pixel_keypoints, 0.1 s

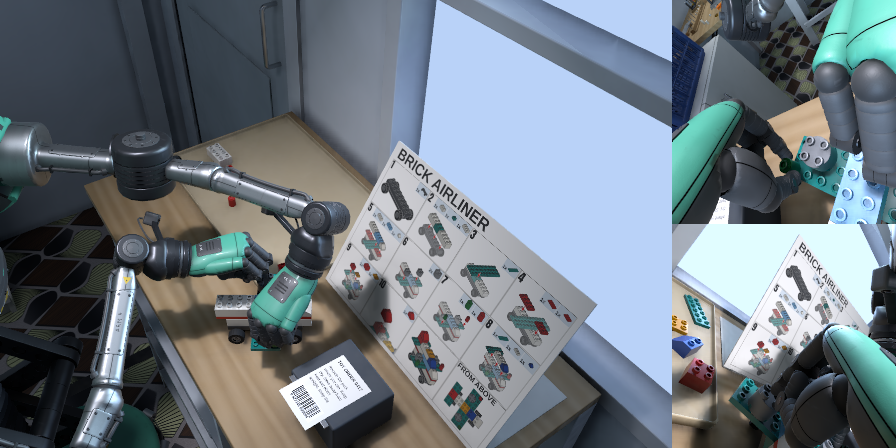R -125 85 1060, 57 54 61, 78 -58 -22, 0, tips 21 44 80, 17 48 124, 6 44 75, -10 40 66, -22 39 60. L -97 179 984, -1 73 69, 67 -50 54, 3, tips 16 -34 123, 16 -59 125, 6 -45 63, -10 -43 56, -22 -42 51. Base. Camera 1717, 0 -72 -69

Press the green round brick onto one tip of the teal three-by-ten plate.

R378518501t500501500i500500500m500500500r500500500l500500500 L433591501442661500434671502t501488497i501511497m500501500r500500500l500500500 B500500500
